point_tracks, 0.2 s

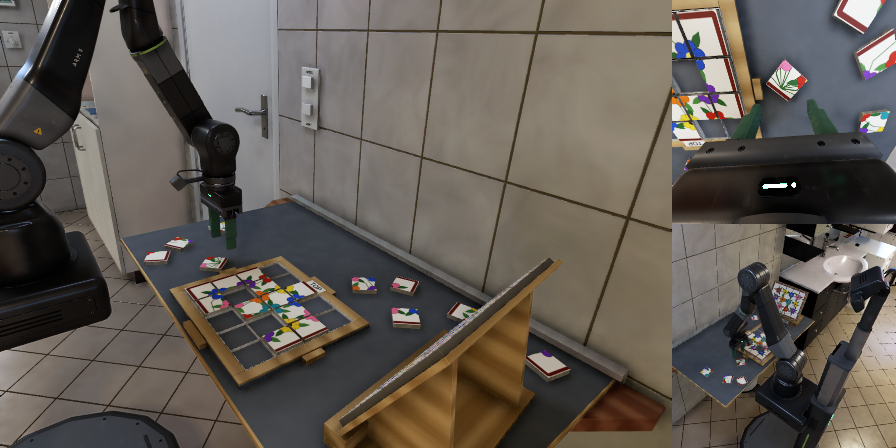R -257 31 957, -4 92 39, -64 -33 70, 66. Base. Camera 500, 4 -92 -40
0: (218.8, 186.4, 0.910)
1: (231.1, 243.4, 0.928)
2: (214.1, 230.2, 0.987)
base: (0.000, 0.000, 0.000)

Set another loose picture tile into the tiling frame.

0: (217.5, 178.4, 0.961)
1: (229.4, 232.4, 0.980)
2: (212.8, 220.6, 1.038)
